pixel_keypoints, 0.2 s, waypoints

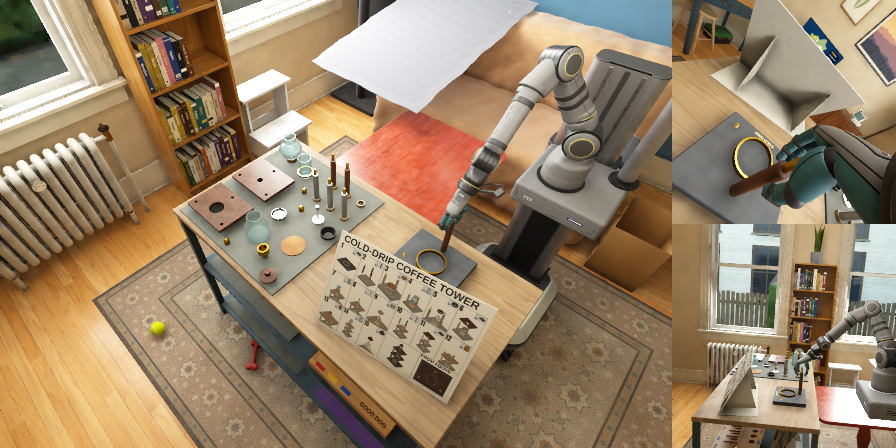R 350 4 1200, 1 66 75, -77 48 -41, 31, tips 13 17 104, 17 61 106, 3 61 105. Base. Camera 1063, -1 -66 -75

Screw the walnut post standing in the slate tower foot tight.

R622459500618495498609504502t500505500i500493500m500495500 B500500500
